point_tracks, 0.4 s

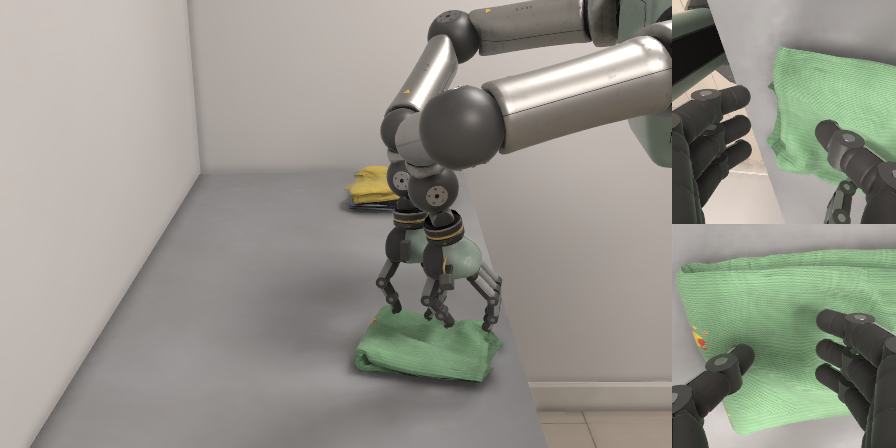R 137 143 1665, 5 96 26, 96 3 -29, 45, tips 0 -31 145, 23 31 147, 0 31 146, -23 31 147. L 210 148 1509, 28 87 41, -93 13 35, 47, tips 0 32 145, 23 -32 146, 0 -32 146, -23 -32 146. Base. Camera 763, -3 -94 -33
0: (410.4, 239.0, 1.634)
1: (394.8, 303.3, 1.675)
2: (430.6, 305.2, 1.656)
3: (0.000, -0.031, 0.145)
4: (0.023, 0.031, 0.147)
5: (0.000, 0.031, 0.146)
6: (-0.023, 0.031, 0.147)
10: (449.3, 251.1, 1.460)
11: (446.2, 317.5, 1.520)
12: (487.0, 313.4, 1.497)
13: (0.000, 0.032, 0.145)
14: (0.023, -0.032, 0.146)
15: (0.000, -0.032, 0.146)
16: (-0.023, -0.032, 0.146)
base: (0.000, 0.000, 0.000)

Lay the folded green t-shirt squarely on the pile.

0: (399.8, 227.5, 1.640)
1: (386.0, 292.2, 1.680)
2: (420.9, 293.2, 1.662)
3: (0.000, -0.032, 0.145)
4: (0.023, 0.029, 0.147)
5: (0.000, 0.030, 0.147)
6: (-0.023, 0.029, 0.147)
10: (415.9, 246.0, 1.481)
11: (412.4, 312.5, 1.538)
12: (448.5, 310.0, 1.518)
13: (0.000, 0.028, 0.144)
14: (0.023, -0.030, 0.147)
15: (0.000, -0.030, 0.147)
16: (-0.023, -0.030, 0.146)
